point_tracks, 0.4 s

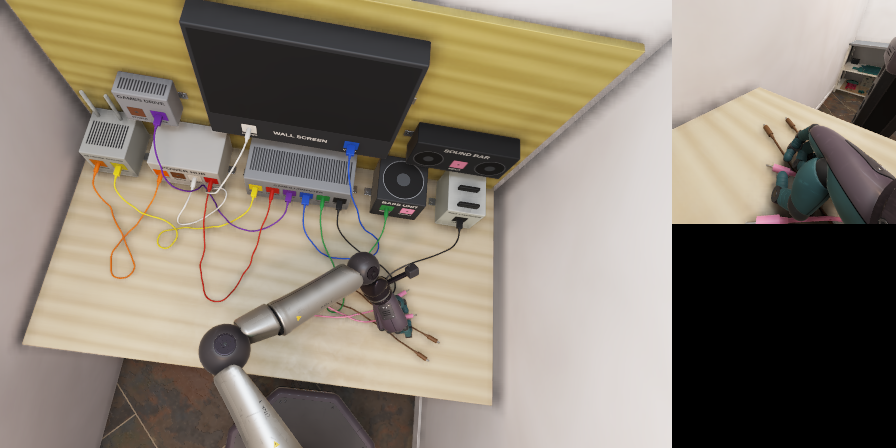R 188 243 1159, 44 19 88, 18 94 -29, 6, tips 17 32 106, 18 63 108, 7 44 74, -10 40 66, -22 39 59. Base. Camera 1158, 11 -31 -94
0: (391.6, 315.5, 1.054)
1: (405.6, 310.7, 1.163)
2: (407.9, 320.8, 1.156)
3: (0.017, 0.032, 0.106)
4: (0.018, 0.063, 0.108)
5: (0.007, 0.044, 0.074)
6: (-0.010, 0.040, 0.066)
7: (-0.022, 0.039, 0.059)
base: (0.000, 0.000, 0.000)

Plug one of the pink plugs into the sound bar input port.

0: (391.7, 315.9, 1.064)
1: (405.6, 311.0, 1.173)
2: (407.9, 320.9, 1.166)
7: (-0.021, 0.039, 0.059)
